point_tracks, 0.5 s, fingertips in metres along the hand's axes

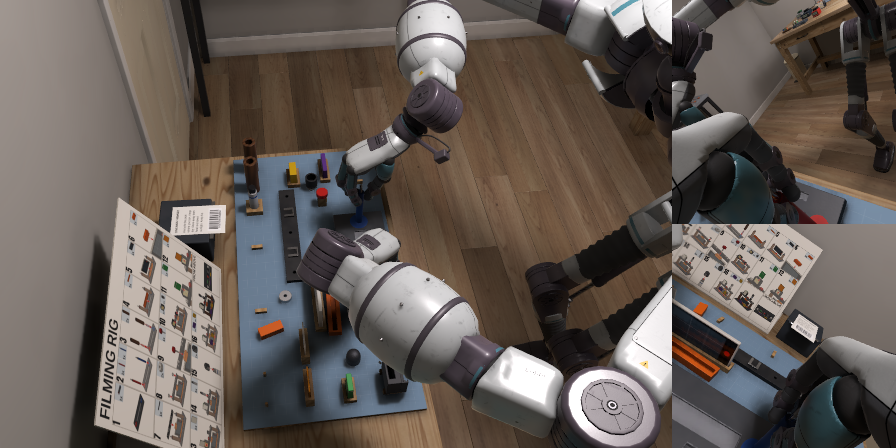R 56 -64 1375, -10 63 77, -99 5 -16, 3, tips 21 47 153, 34 70 155, 8 69 154. L 77 105 1244, 3 54 84, -55 71 -44, 2, tips 22 -47 153, 34 -67 155, 9 -71 155. Base. Camera 1167, 1 -61 -79
0: (369.2, 153.0, 1.283)
1: (366.8, 192.9, 1.377)
2: (356.3, 193.4, 1.373)
3 thumb: (0.021, 0.047, 0.153)
4 index: (0.034, 0.070, 0.155)
5 middle: (0.008, 0.069, 0.154)
10: (376.8, 246.0, 1.143)
11: (372.0, 282.1, 1.239)
12: (378.1, 273.4, 1.249)
13 thumb: (0.022, -0.047, 0.153)
14 index: (0.034, -0.067, 0.155)
15 middle: (0.009, -0.071, 0.155)
base: (0.000, 0.000, 0.000)

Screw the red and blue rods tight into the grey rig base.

0: (368.4, 157.6, 1.274)
1: (364.7, 196.6, 1.369)
2: (357.5, 191.3, 1.375)
3 thumb: (0.024, 0.058, 0.149)
4 index: (0.032, 0.062, 0.153)
5 middle: (0.008, 0.066, 0.152)
10: (371.4, 240.9, 1.148)
11: (368.4, 277.4, 1.244)
12: (378.6, 275.7, 1.245)
13 thumb: (0.020, -0.055, 0.150)
14 index: (0.033, -0.063, 0.153)
15 middle: (0.008, -0.066, 0.152)
